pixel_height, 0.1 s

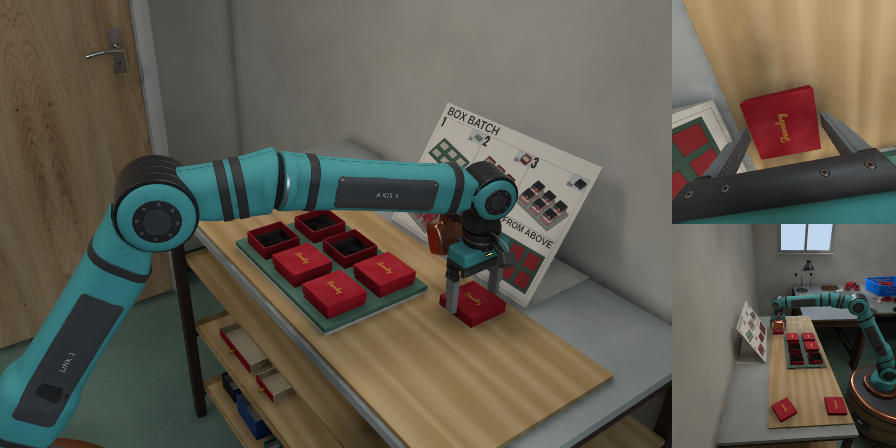R 258 740 1002, 0 100 0, -83 0 -56, 98. Camera 780, 0 50 86, 100 0 0

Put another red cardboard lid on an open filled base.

R472297034
